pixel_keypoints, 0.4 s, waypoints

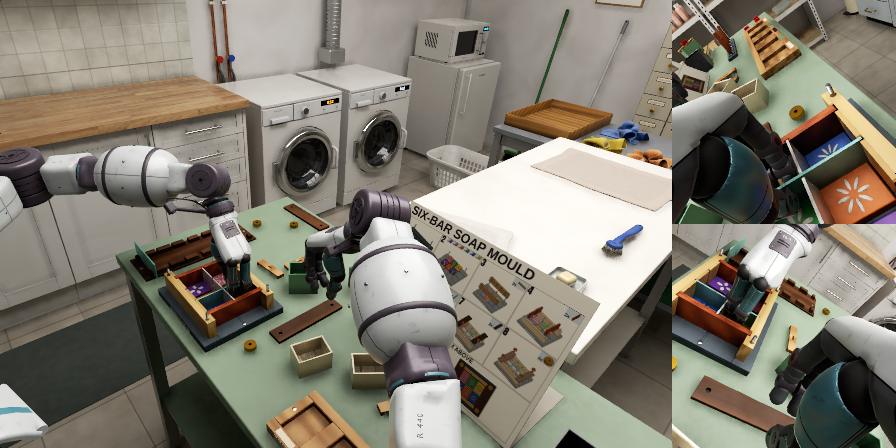R -23 130 934, -4 85 52, -59 -44 68, 20, tips 21 38 153, 34 79 155, 9 77 154. L -238 145 1043, -2 87 50, -64 -39 66, 0, tips 22 -48 153, 34 -67 155, 10 -66 155. Base. Camera 728, 4 -86 -52

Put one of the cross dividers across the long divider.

R490519500503611477475572522t501449499i489551497m499477441 L393526500395587502401595498t501487496i499506498m499508496
